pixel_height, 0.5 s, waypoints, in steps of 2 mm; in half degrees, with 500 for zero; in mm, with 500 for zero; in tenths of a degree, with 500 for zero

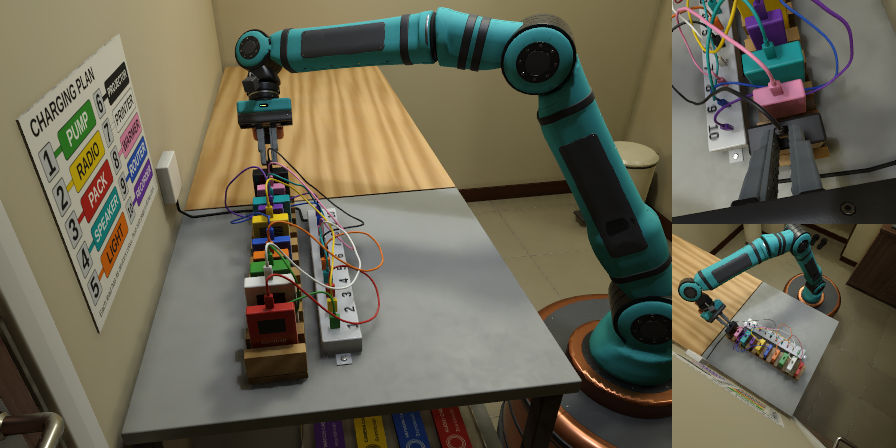R -158 450 986, 6 81 -59, -99 0 -10, 11. Base. Camera 1399, -2 53 85, 100 4 0

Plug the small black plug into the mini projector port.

R268158475500500500511 B500500500
